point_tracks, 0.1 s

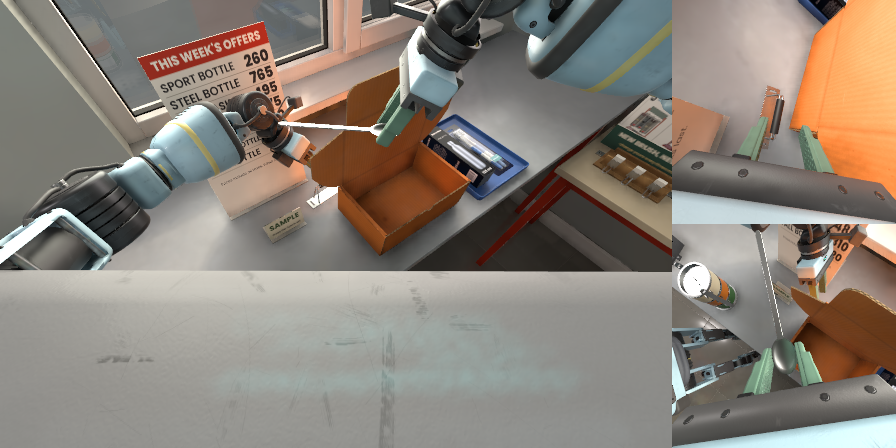R 76 -146 431, -37 47 80, 11 -83 54, 30. L -45 -140 696, 58 36 73, 60 41 -69, 44. Base. Camera 622, 0 -54 -84
0: (436.8, 53.6, 0.335)
1: (384.6, 139.1, 0.417)
2: (385.1, 117.7, 0.444)
10: (282.2, 138.0, 0.608)
11: (324.5, 169.9, 0.674)
12: (310.0, 163.0, 0.718)
base: (0.000, 0.000, 0.000)

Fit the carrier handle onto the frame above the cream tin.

0: (436.9, 53.6, 0.334)
1: (384.7, 132.5, 0.425)
2: (384.9, 123.6, 0.436)
10: (288.8, 141.0, 0.622)
11: (329.7, 171.7, 0.688)
12: (315.0, 164.9, 0.732)
